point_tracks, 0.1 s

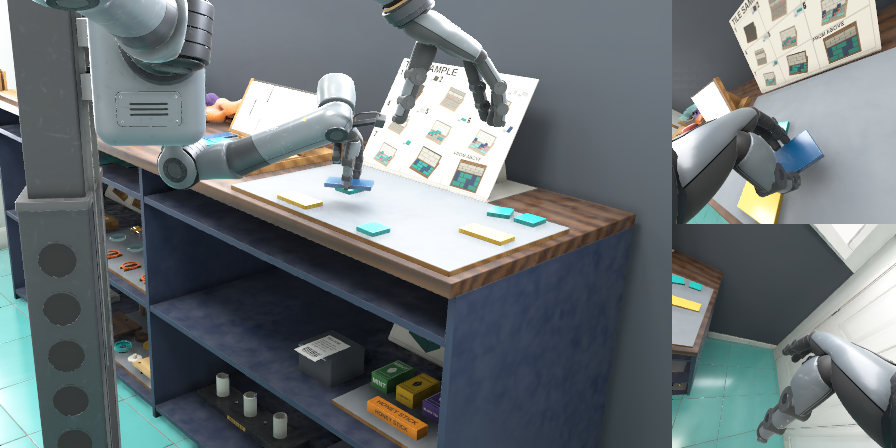R 141 -142 1022, -2 95 32, 98 -3 17, 96, tips 17 -13 122, 29 106 123, 6 107 125, -18 107 121. L 29 -96 1683, -4 94 35, -18 33 -92, 44, tips 17 -17 124, 26 -77 125, 6 -77 125, -14 -43 56. Base. Camera 528, 3 -94 -33
0: (451.3, 16.6, 0.984)
1: (401.0, 113.0, 1.012)
2: (487.6, 112.3, 1.032)
3: (0.017, -0.013, 0.122)
4: (0.029, 0.106, 0.123)
5: (0.006, 0.107, 0.125)
6: (-0.018, 0.107, 0.121)
10: (351.1, 121.9, 1.641)
11: (346.1, 181.8, 1.653)
12: (351.1, 173.3, 1.712)
13: (0.017, -0.017, 0.124)
14: (0.026, -0.077, 0.125)
15: (0.006, -0.077, 0.125)
16: (-0.014, -0.043, 0.056)
base: (0.000, 0.000, 0.000)

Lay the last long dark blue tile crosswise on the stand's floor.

0: (451.3, 16.5, 0.984)
1: (401.0, 112.9, 1.013)
2: (487.6, 112.1, 1.032)
10: (338.4, 116.2, 1.683)
11: (335.3, 173.7, 1.704)
12: (336.6, 167.0, 1.749)
13: (0.018, -0.027, 0.122)
14: (0.026, -0.072, 0.124)
15: (0.006, -0.070, 0.123)
16: (-0.013, -0.043, 0.056)
